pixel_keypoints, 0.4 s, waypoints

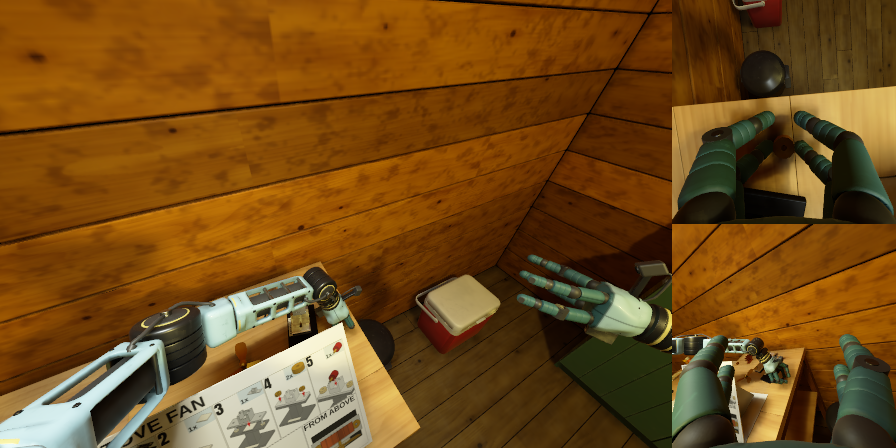R 353 97 429, -76 -35 55, 62 -14 77, 112, tips 19 -66 131, 19 66 131, -19 66 131, -19 -66 131. L 23 298 733, 29 68 68, 36 58 -73, 19, tips 19 17 131, 19 -17 131, -19 -19 132, -19 19 131. Base. Camera 713, 0 -78 -62

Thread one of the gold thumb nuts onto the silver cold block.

R788635501694598502693564501 L495612489510650485504629495t500500499i500499500m500502499r500498500 B500500500
